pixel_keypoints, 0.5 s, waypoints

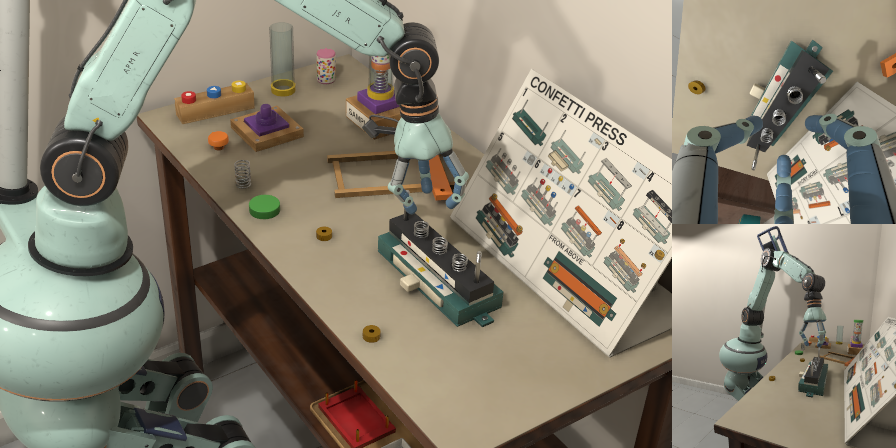R 151 -43 1681, 15 83 53, 84 -39 38, 56, tips 0 -36 146, 31 18 146, -31 18 146. Camera 1895, 0 -81 -59

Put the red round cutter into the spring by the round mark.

R475309564498400575528347564t500500500i500500500m500500500
